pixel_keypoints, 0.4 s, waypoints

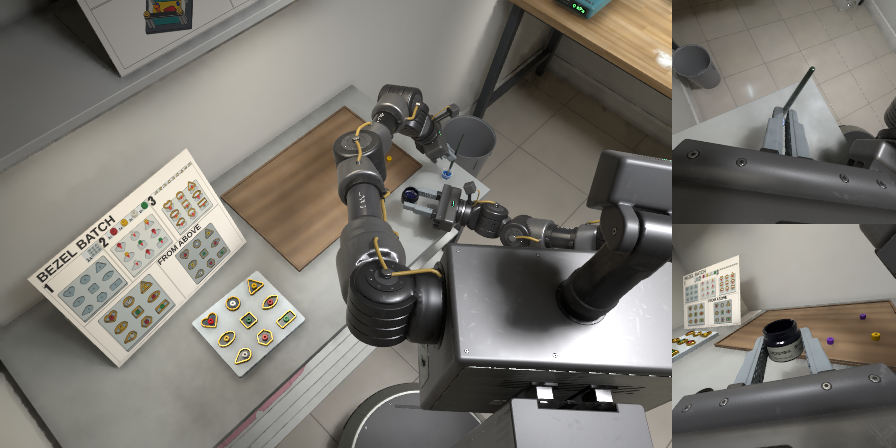R 190 -67 1428, -95 -27 12, 30 -81 50, 42. L 305 -185 1491, 60 34 72, 13 85 -51, 5. Base. Camera 1267, 4 -52 -86

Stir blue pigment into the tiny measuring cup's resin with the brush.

R618479500570472502575448498 L591364501613398502611391499 B500500500
